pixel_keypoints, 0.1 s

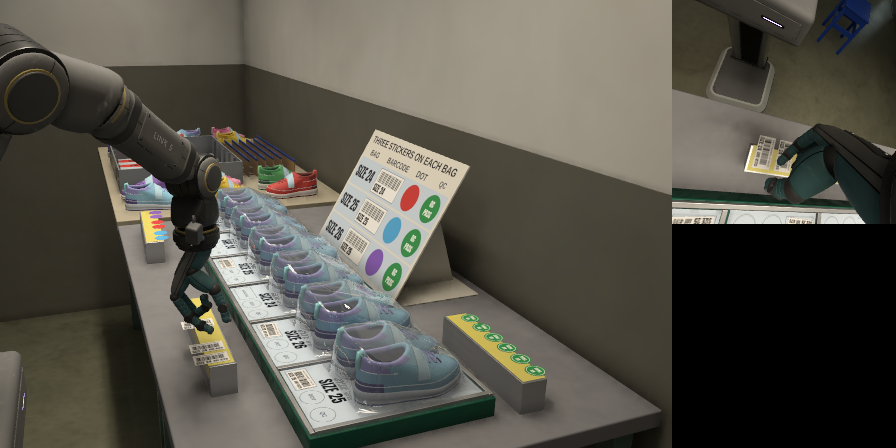R -175 142 981, 58 80 13, -79 51 34, 11, tips 13 23 104, 13 56 105, 5 36 62. Base. Camera 505, 1 -95 -30

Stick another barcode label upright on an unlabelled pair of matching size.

R286576484362632506347658501t500500500i500500500m500500500
